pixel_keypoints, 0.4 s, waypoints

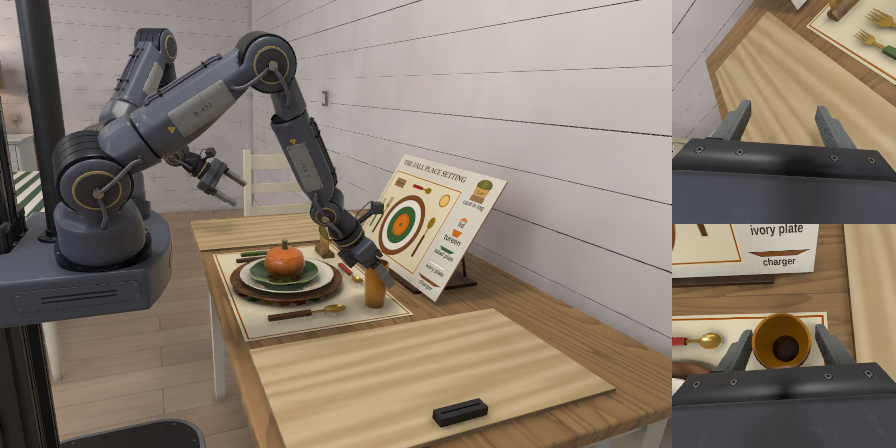R 100 119 1050, 53 70 48, 42 27 -87, 76. L -323 -103 1485, 78 52 35, -23 75 -62, 79. Base. Camera 478, 4 -96 -28

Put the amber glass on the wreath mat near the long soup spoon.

R502468446521518449541538444 L370421500 B500500500
